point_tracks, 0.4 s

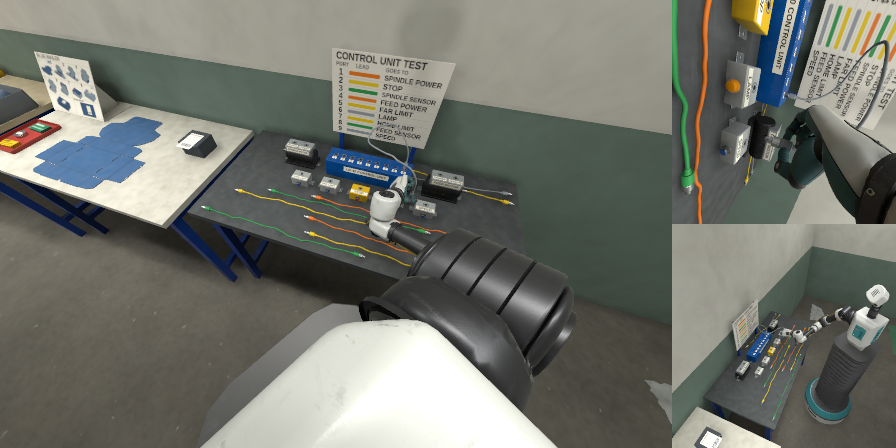R 278 -103 802, 86 14 49, -19 -80 57, 3, tips 17 34 106, 18 59 108, 7 46 62, -10 44 55, -22 42 50. Base. Head -40 55. Camera 730, 0 -57 -82
0: (387.6, 187.1, 0.743)
1: (414.0, 196.6, 0.795)
2: (411.5, 192.0, 0.808)
3: (0.017, 0.034, 0.106)
4: (0.018, 0.059, 0.108)
5: (0.007, 0.046, 0.062)
6: (-0.010, 0.044, 0.055)
7: (-0.022, 0.042, 0.050)
base: (0.000, 0.000, 0.000)
head: (-0.707, 0.959)

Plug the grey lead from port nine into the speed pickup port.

0: (402.3, 190.1, 0.785)
1: (428.8, 196.5, 0.828)
2: (426.6, 192.5, 0.839)
3: (0.019, 0.046, 0.100)
4: (0.020, 0.047, 0.101)
5: (0.007, 0.045, 0.061)
6: (-0.010, 0.043, 0.055)
head: (-0.704, 0.959)
